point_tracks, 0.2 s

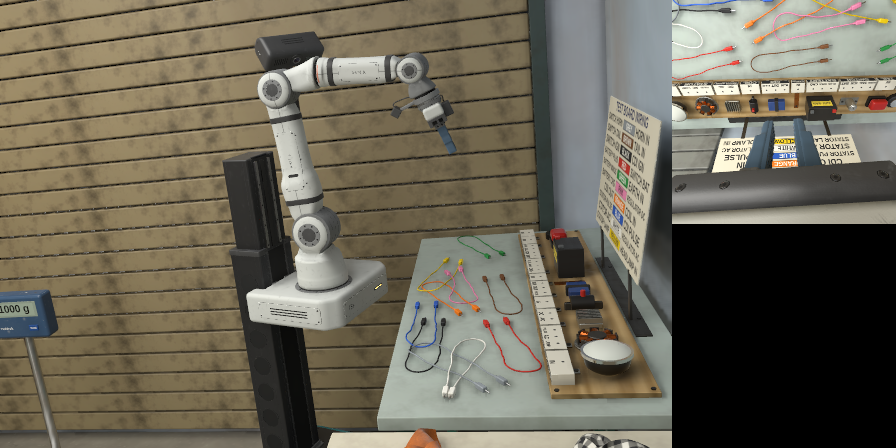R 295 -196 1793, 46 87 18, 12 -26 96, 21. Base. Camera 1534, -12 -96 -25
0: (429.7, 104.4, 1.771)
1: (450.4, 147.7, 1.773)
2: (449.8, 145.2, 1.812)
base: (0.000, 0.000, 0.000)

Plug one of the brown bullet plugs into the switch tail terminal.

0: (430.5, 112.7, 1.776)
1: (451.1, 155.9, 1.779)
2: (450.5, 153.3, 1.817)
